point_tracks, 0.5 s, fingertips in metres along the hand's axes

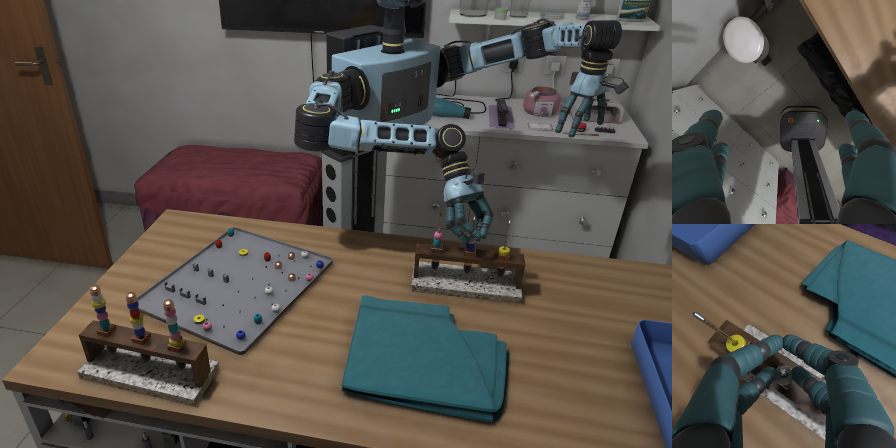R 310 24 1231, 25 96 -13, -93 20 -31, 0, tips 19 -7 130, 19 6 130, -19 15 131, -19 -15 131. L 626 -256 1415, 0 85 52, -78 33 -53, 112, tips 19 66 131, 19 -66 131, -19 -66 131, -19 66 131. Base. Camera 1657, 0 -85 -52
0: (459.1, 182.7, 1.247)
1: (477.9, 233.0, 1.234)
2: (470.3, 234.8, 1.228)
3 thumb: (0.019, -0.007, 0.130)
4 index: (0.019, 0.006, 0.130)
5 middle: (-0.019, 0.015, 0.131)
6 ring: (-0.019, -0.015, 0.131)
10: (590.4, 76.4, 1.353)
11: (564.9, 129.0, 1.380)
12: (593.1, 117.1, 1.450)
13 thumb: (0.019, 0.066, 0.131)
14 index: (0.019, -0.066, 0.131)
15 middle: (-0.019, -0.066, 0.131)
16 ring: (-0.019, 0.066, 0.131)
base: (0.000, 0.000, 0.000)

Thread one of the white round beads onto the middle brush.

0: (459.2, 182.9, 1.247)
1: (483.4, 231.8, 1.239)
2: (464.7, 236.3, 1.224)
3 thumb: (0.019, -0.023, 0.131)
4 index: (0.019, 0.023, 0.131)
5 middle: (-0.019, 0.022, 0.131)
6 ring: (-0.019, -0.022, 0.131)
10: (590.5, 76.5, 1.353)
11: (565.1, 129.1, 1.380)
12: (593.2, 117.2, 1.450)
